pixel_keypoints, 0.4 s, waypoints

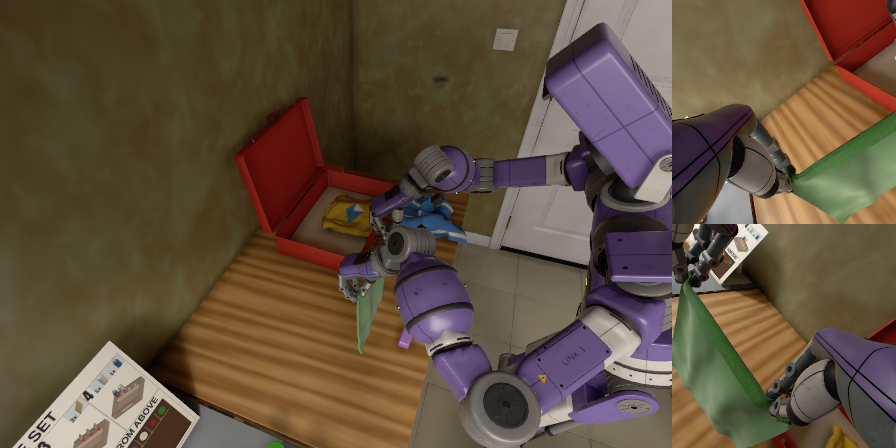R 127 24 1036, 4 74 67, -100 4 1, 0, tips 16 37 125, 26 47 125, 4 49 125, -13 47 121. L 53 146 901, 3 74 67, 91 26 -33, 0, tips 11 -39 125, 19 -52 126, 4 -52 126, -13 -47 122. Base. Camera 1009, -3 -74 -67

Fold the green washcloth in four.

R557473487t501525489i493488495m500494497 L531558494533615494525610495t507473488i501515493m501509496r500499500
